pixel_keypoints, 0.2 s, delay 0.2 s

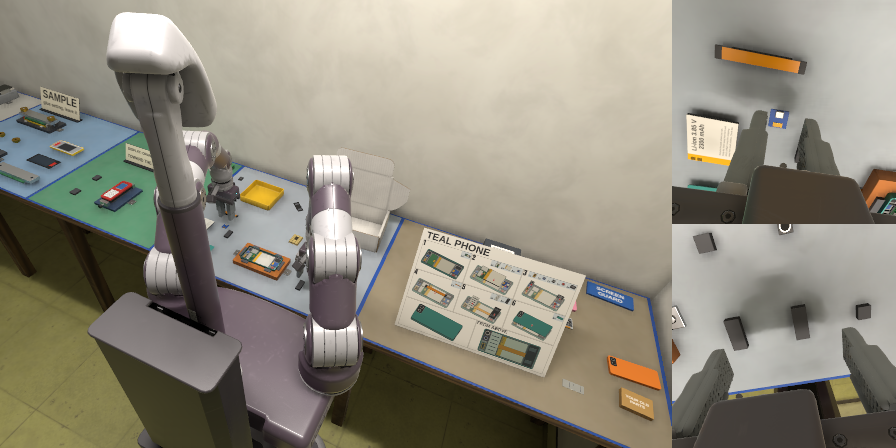R -61 163 1227, -8 74 67, 91 32 -25, 94. L -383 -34 1436, -7 75 66, 92 31 -25, 29. Base. Camera 1008, 8 -74 -67

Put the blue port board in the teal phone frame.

R481538500462569500496589500 L387447508398490507384483509 B500500500
